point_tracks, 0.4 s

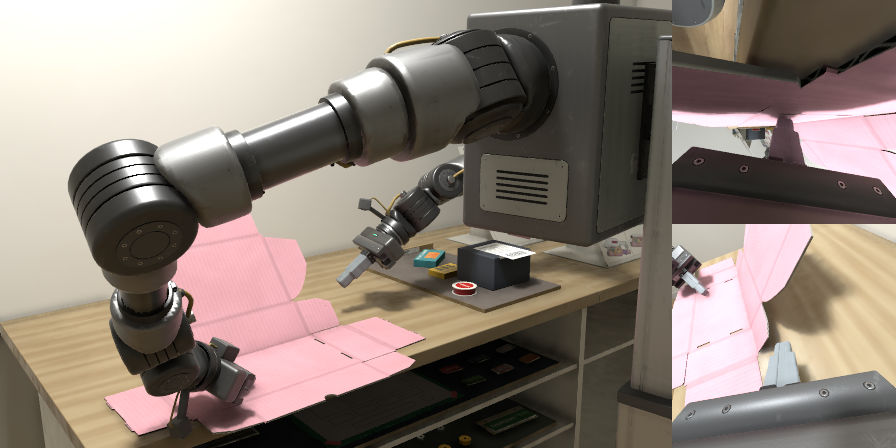R 17 111 1382, -71 68 -18, -41 -20 89, 0. L -140 241 1079, 39 32 86, -81 -33 49, 0. Base. Camera 492, -3 -97 -23
0: (385.6, 237.8, 1.404)
1: (345.5, 280.3, 1.373)
2: (341.2, 277.6, 1.391)
10: (201.6, 367.6, 0.975)
11: (240.0, 375.6, 1.084)
12: (249.5, 381.3, 1.074)
base: (0.000, 0.000, 0.000)

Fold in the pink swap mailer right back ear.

0: (390.4, 248.0, 1.391)
1: (349.1, 291.0, 1.367)
2: (345.4, 288.1, 1.385)
10: (202.8, 375.3, 0.977)
11: (240.8, 385.4, 1.084)
12: (250.5, 391.1, 1.074)
